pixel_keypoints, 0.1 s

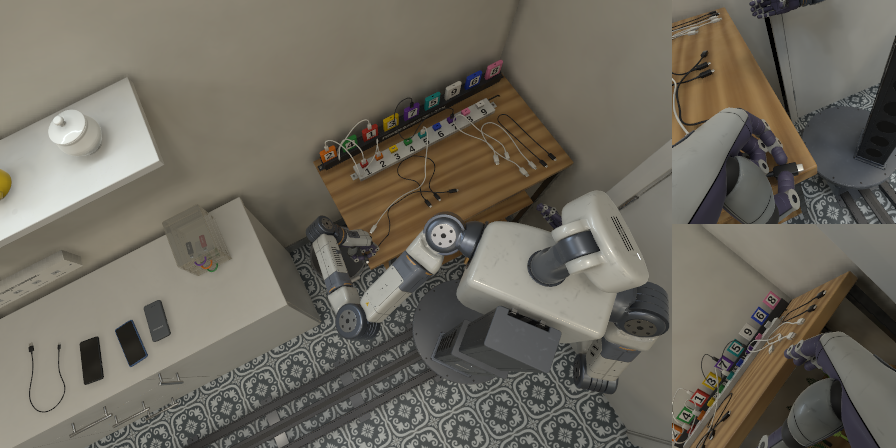R 666 -6 1413, -91 -34 22, 39 -89 23, 96, tips 15 -12 123, 21 106 124, 4 106 125, -13 107 122, -28 104 102. L 105 117 1459, 28 66 70, -92 39 0, 2, tips 18 -34 106, 19 -58 108, 6 -44 65, -10 -43 57, -21 -41 52. Base. Camera 2256, -13 -31 -94

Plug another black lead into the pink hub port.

R736515500 L525512504533545503536543504t501496498i501504498m500500500r500500499l500500500
